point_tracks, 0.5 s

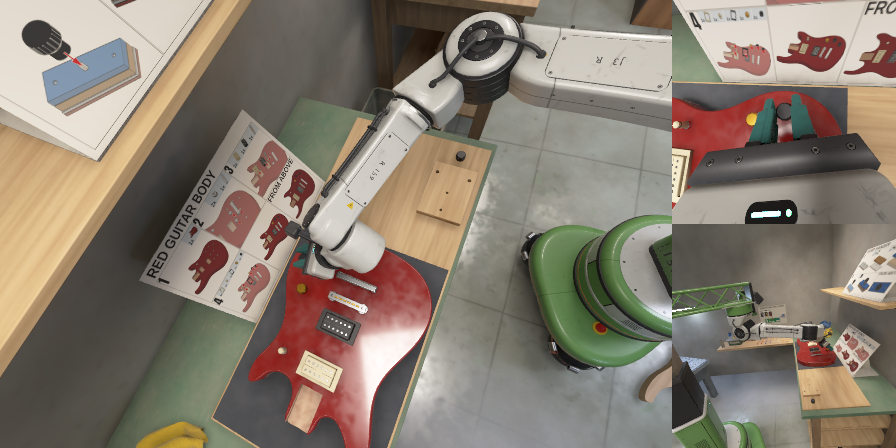R -76 77 755, -51 18 84, 20 -93 32, 23. Base. Camera 1678, -18 -35 -92
0: (327.0, 251.4, 0.654)
1: (299.0, 266.2, 0.748)
2: (303.4, 248.2, 0.762)
base: (0.000, 0.000, 0.000)

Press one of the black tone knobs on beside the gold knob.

0: (327.4, 257.1, 0.673)
1: (301.1, 266.4, 0.771)
2: (303.1, 257.9, 0.777)
